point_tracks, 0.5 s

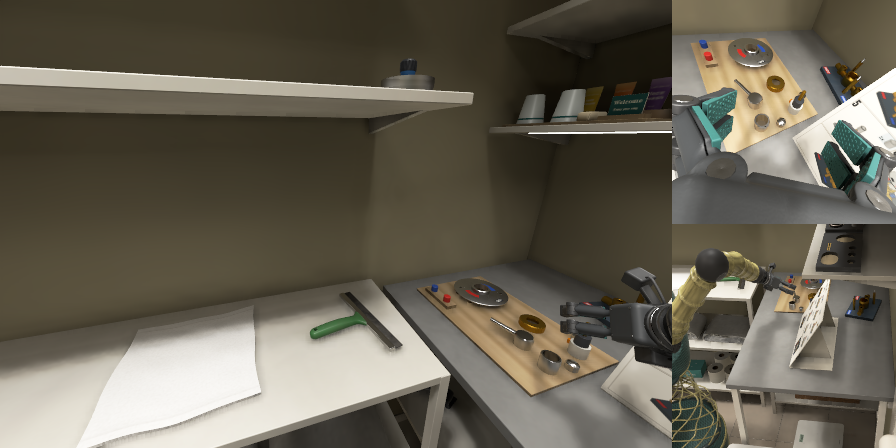R 493 190 468, 30 34 89, 92 12 -36, 112. Base. Head 35 19. Camera 514, 0 -95 -33
0: (658.9, 328.5, 0.361)
1: (560.2, 317.8, 0.492)
2: (654.9, 337.3, 0.444)
base: (0.000, 0.000, 0.000)
head: (0.608, 0.332)

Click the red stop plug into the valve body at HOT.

0: (657.9, 328.3, 0.362)
1: (559.5, 317.6, 0.493)
2: (654.0, 337.0, 0.445)
base: (0.084, 0.011, 0.260)
